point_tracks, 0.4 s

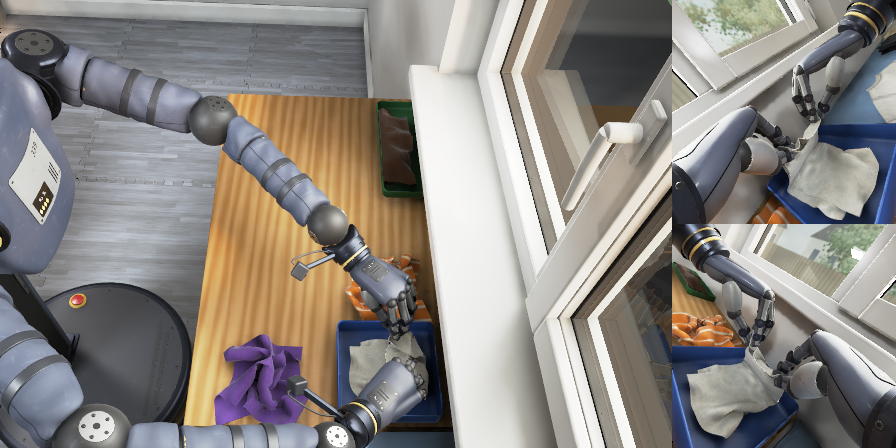R 106 260 1037, 29 17 94, 66 -75 -7, 0, tips 14 40 125, 22 50 126, 9 55 127, -12 47 122, -28 49 109. L 105 189 1089, 31 84 45, -67 -14 73, 0, tips 16 -43 124, 22 -53 127, 9 -52 127, -12 -47 122, -27 -49 109. Base. Camera 1846, 5 -59 -80
0: (381.8, 381.4, 0.924)
1: (393.7, 380.2, 1.037)
2: (401.5, 371.6, 1.036)
3: (0.014, 0.040, 0.125)
4: (0.022, 0.050, 0.126)
5: (0.009, 0.055, 0.127)
6: (-0.012, 0.047, 0.122)
7: (-0.028, 0.049, 0.109)
10: (375.2, 274.8, 1.036)
11: (389.7, 327.2, 1.097)
12: (398.0, 330.2, 1.082)
13: (0.016, -0.043, 0.124)
14: (0.022, -0.053, 0.127)
15: (0.009, -0.052, 0.127)
16: (-0.012, -0.047, 0.122)
17: (-0.027, -0.049, 0.109)
base: (0.000, 0.000, 0.000)

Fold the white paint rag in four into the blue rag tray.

0: (374.8, 384.1, 0.943)
1: (383.2, 385.8, 1.057)
2: (391.2, 377.5, 1.056)
3: (0.021, 0.080, 0.102)
4: (0.018, 0.026, 0.113)
5: (0.005, 0.039, 0.119)
6: (-0.012, 0.048, 0.122)
7: (-0.028, 0.050, 0.109)
10: (368.7, 282.7, 1.051)
11: (379.3, 333.1, 1.116)
12: (387.8, 336.5, 1.103)
13: (0.020, -0.079, 0.103)
14: (0.018, -0.029, 0.115)
15: (0.005, -0.038, 0.119)
17: (-0.028, -0.049, 0.109)
